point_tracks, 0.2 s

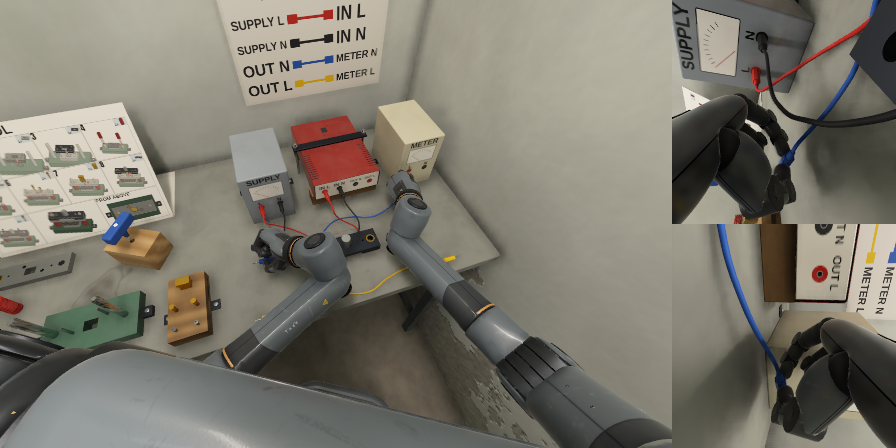R 215 -98 806, 60 -6 79, -54 -77 35, 0, tips 17 35 108, 25 57 109, 6 45 63, -14 43 56. L -177 88 677, -61 59 53, 43 81 -41, 0, tips 16 -33 108, 25 -55 109, 6 -45 64, -13 -42 57. Base. Head 12 55. Camera 635, 0 -58 -82
0: (390.7, 187.7, 0.711)
1: (411.2, 191.8, 0.803)
2: (406.9, 186.8, 0.809)
3: (0.017, 0.035, 0.108)
4: (0.025, 0.057, 0.109)
5: (0.006, 0.045, 0.063)
6: (-0.014, 0.043, 0.056)
10: (288.0, 230.7, 0.613)
11: (263.9, 262.7, 0.673)
12: (261.2, 255.6, 0.681)
13: (0.016, -0.033, 0.108)
14: (0.025, -0.055, 0.109)
15: (0.006, -0.045, 0.064)
16: (-0.013, -0.042, 0.057)
base: (0.000, 0.000, 0.000)
head: (0.207, 0.956)

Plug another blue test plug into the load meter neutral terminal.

0: (393.1, 183.2, 0.698)
1: (413.5, 188.5, 0.790)
2: (408.9, 183.6, 0.797)
3: (0.020, 0.046, 0.102)
4: (0.024, 0.048, 0.104)
6: (-0.013, 0.043, 0.056)
10: (287.3, 228.3, 0.600)
11: (262.4, 260.7, 0.660)
12: (259.9, 253.4, 0.668)
13: (0.019, -0.045, 0.102)
14: (0.024, -0.045, 0.103)
head: (0.206, 0.955)
